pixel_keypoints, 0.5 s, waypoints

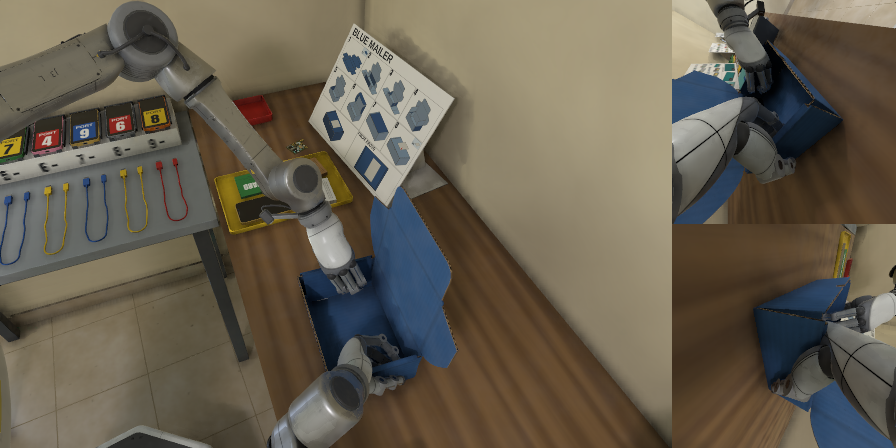R 98 262 803, 78 28 56, -38 -50 78, 5, tips 15 31 136, 25 54 133, 7 51 125, -12 45 118. L 17 106 929, 32 48 82, -36 -74 57, 28, tips 15 -31 133, 25 -74 135, 6 -76 135, -11 -76 131. Base. Camera 795, -1 -68 -74

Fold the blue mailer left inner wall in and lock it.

R501717516557730513551718508t504521495i498494498m499494495r503495496 L479559512512564499517584511t501491499i499509499m500505500 B500500500
